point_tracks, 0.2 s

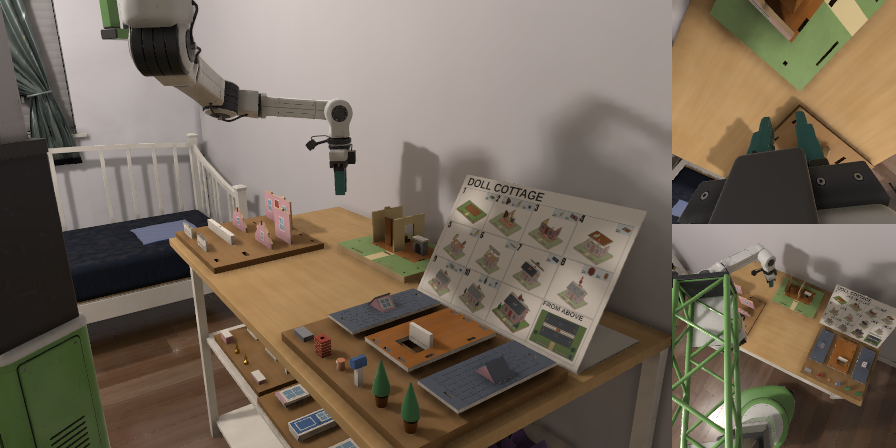R 15 -102 1506, 4 95 29, -13 30 -95, 30. Base. Camera 1314, -3 -96 -29
0: (338.6, 148.0, 1.471)
1: (341.0, 186.5, 1.530)
2: (339.0, 190.5, 1.482)
base: (0.000, 0.000, 0.000)

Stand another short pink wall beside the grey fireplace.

0: (327.8, 148.2, 1.476)
1: (331.8, 186.8, 1.533)
2: (326.7, 190.6, 1.487)
